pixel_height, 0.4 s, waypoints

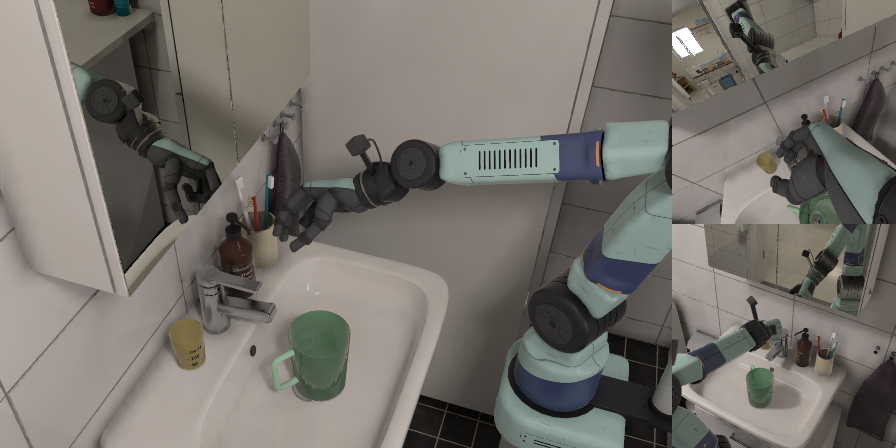R -71 748 866, -61 61 -50, -56 11 82, 26, tips 15 26 124, 24 67 125, 6 67 125, -10 40 66, -21 39 60. Camera 1015, 0 64 77, 100 0 0

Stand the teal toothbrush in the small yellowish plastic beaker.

R309216207497555517501t500499500i500500500m500500500l499500499
